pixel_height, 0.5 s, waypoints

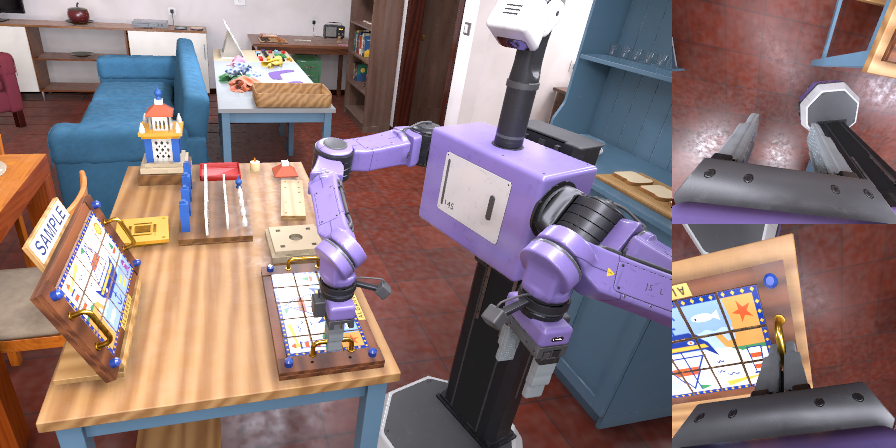R 37 662 728, 0 100 0, 23 0 -97, 9. L 324 541 550, 0 100 0, -23 0 97, 67. Base. Camera 733, 3 48 88, 100 -6 0

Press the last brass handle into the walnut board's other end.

R332347053500500500491 L519369192500500500500 B500500500
